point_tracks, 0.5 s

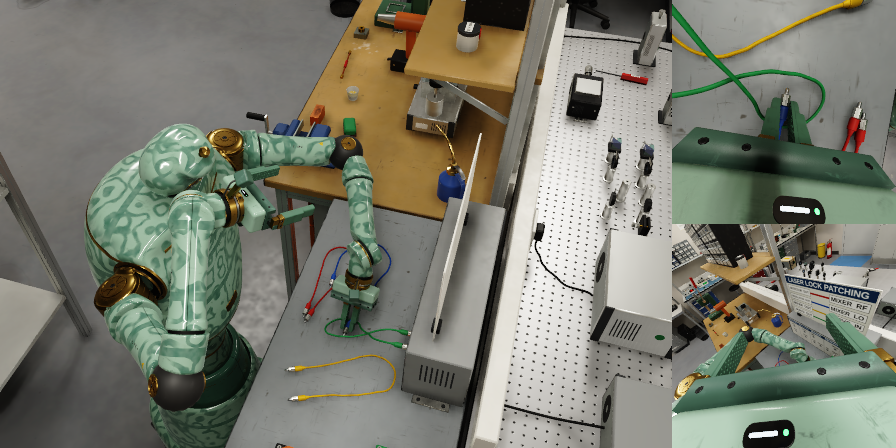R -88 -63 1279, 77 -24 59, 58 65 -49, 110. L 31 259 1726, -19 90 39, -91 -30 27, 12. Base. Camera 1475, -1 -67 -75
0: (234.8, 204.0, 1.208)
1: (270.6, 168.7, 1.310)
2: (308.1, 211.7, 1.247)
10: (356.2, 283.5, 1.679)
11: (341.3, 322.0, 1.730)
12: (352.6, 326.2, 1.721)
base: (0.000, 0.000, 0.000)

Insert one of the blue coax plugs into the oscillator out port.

0: (235.0, 204.1, 1.208)
1: (270.8, 168.8, 1.310)
2: (308.2, 211.8, 1.247)
10: (350.2, 271.4, 1.666)
11: (338.5, 312.0, 1.714)
12: (346.0, 314.2, 1.710)
